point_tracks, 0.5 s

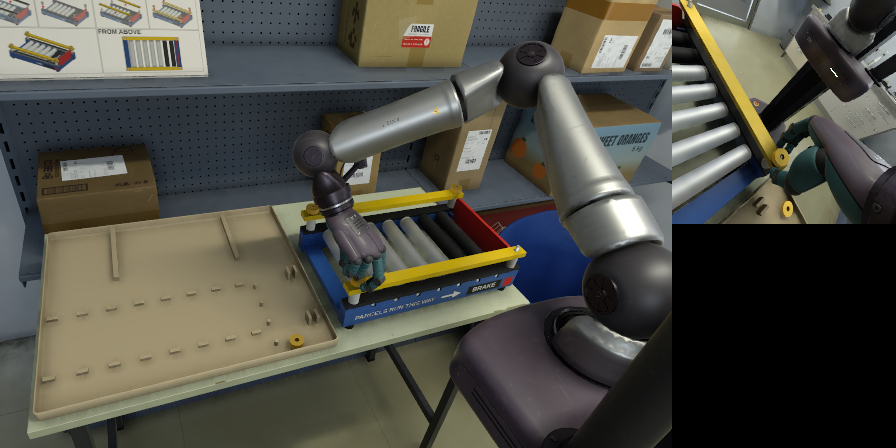R 38 95 862, -13 80 59, 79 45 -42, 30, tips 17 25 124, 24 70 126, 6 69 125, -10 43 56, -22 41 51. Base. Camera 710, 13 -80 -59
0: (367.5, 222.5, 0.791)
1: (345.0, 268.7, 0.873)
2: (367.3, 282.3, 0.852)
3: (0.017, 0.025, 0.124)
4: (0.024, 0.070, 0.126)
5: (0.006, 0.069, 0.125)
6: (-0.010, 0.043, 0.056)
7: (-0.022, 0.041, 0.051)
base: (0.000, 0.000, 0.000)

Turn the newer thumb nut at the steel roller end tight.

0: (367.7, 223.2, 0.788)
1: (344.1, 280.7, 0.846)
2: (368.2, 271.6, 0.873)
3: (0.015, 0.023, 0.124)
4: (0.024, 0.072, 0.125)
5: (0.006, 0.072, 0.126)
6: (-0.010, 0.041, 0.064)
7: (-0.021, 0.039, 0.057)
